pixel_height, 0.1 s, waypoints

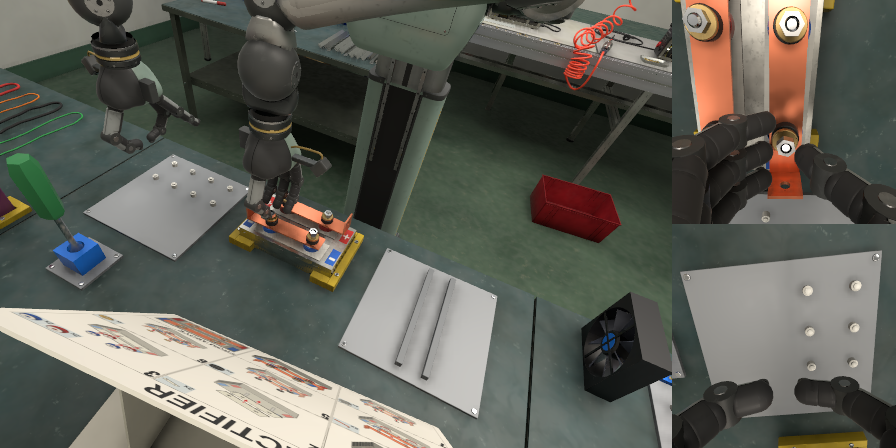R -298 390 535, 0 100 -1, 45 1 89, 13, tips 0 -16 129, 23 102 129, 0 14 130, -23 101 130. L -61 418 435, 0 100 -2, -47 -1 -88, 15, tips 0 17 144, 23 -15 146, 0 -16 147, -23 -15 147. Base. Camera 517, 9 72 69, 99 -12 0

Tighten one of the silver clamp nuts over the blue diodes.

R145144127500501500499t500500500i500500500m500500500r500501499 L271204099500415500500t500500500i500501500m500500499r500501500 B500500500
